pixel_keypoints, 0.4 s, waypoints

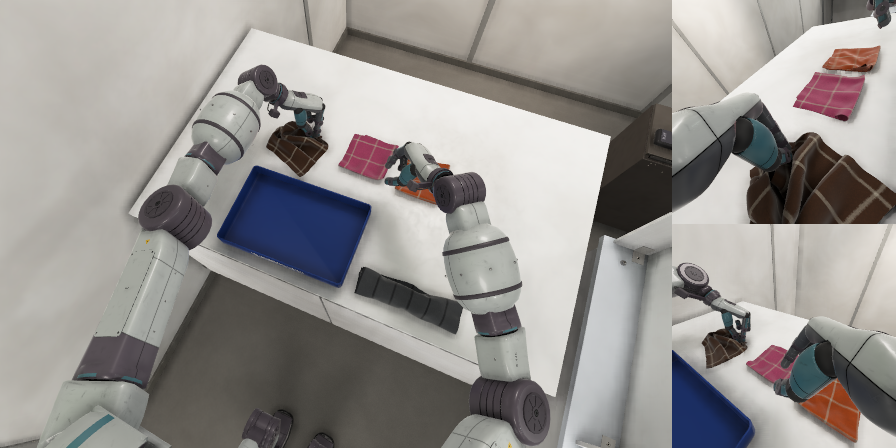R 149 -141 1025, -49 19 85, 8 -96 26, 11, tips 22 36 153, 23 81 155, 9 54 93. L -67 -295 1210, 15 56 82, -89 44 -13, 0, tips 22 -47 153, 26 -61 154, 9 -56 79. Base. Camera 1847, -4 -36 -93

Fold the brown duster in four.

R583399501553427502554415500t500499500i500500500m500500500 L469315498476363498481359498t501480493i503518493m500500500 B500500500
